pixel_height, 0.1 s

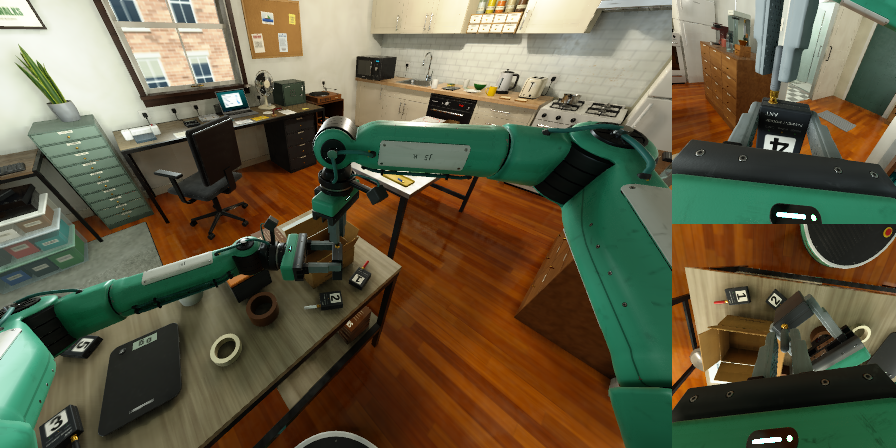R 3 347 375, 1 100 -1, -51 0 -86, 16. L 1 404 358, 100 -1 -1, -1 0 -100, 54. Base. Head 0 40. Camera 710, 0 65 76, 100 0 0

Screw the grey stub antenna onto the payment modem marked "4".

R336233362500487500500 L335255306500500500491 E501500
